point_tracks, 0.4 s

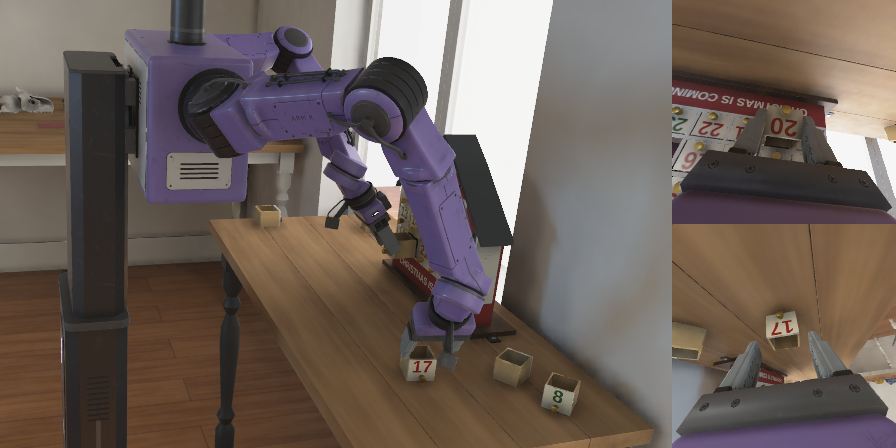R 157 216 1414, -17 57 80, -98 -2 -19, 66. L 116 42 1815, 46 75 48, -35 -34 87, 49. Base. Camera 1505, 9 -94 -33
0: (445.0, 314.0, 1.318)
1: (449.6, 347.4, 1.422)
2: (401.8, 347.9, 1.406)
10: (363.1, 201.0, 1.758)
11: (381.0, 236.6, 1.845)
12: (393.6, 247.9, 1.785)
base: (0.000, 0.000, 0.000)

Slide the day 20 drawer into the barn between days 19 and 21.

0: (445.0, 314.0, 1.318)
1: (449.6, 347.3, 1.423)
2: (401.8, 347.8, 1.406)
10: (368.3, 200.9, 1.762)
11: (386.8, 237.1, 1.846)
12: (397.7, 246.7, 1.794)
